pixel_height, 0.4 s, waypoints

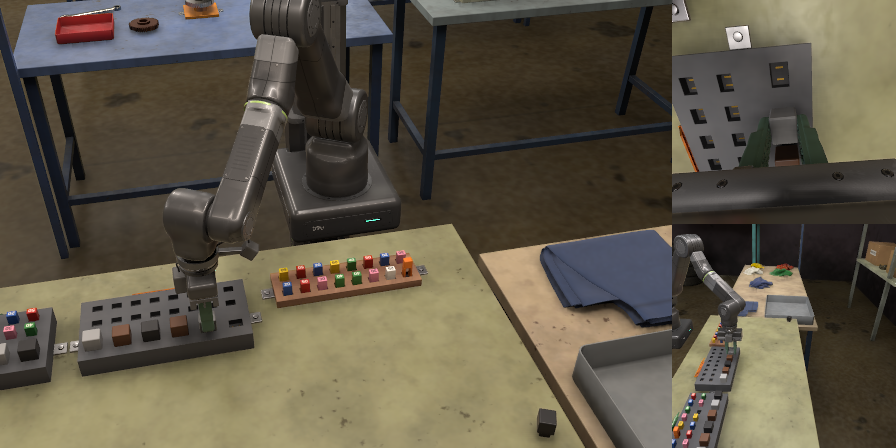R -228 909 942, 0 100 0, 22 0 -97, 25. Base. Camera 971, 0 60 80, 100 0 0

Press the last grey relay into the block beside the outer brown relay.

R206317061501500500511 B500500500
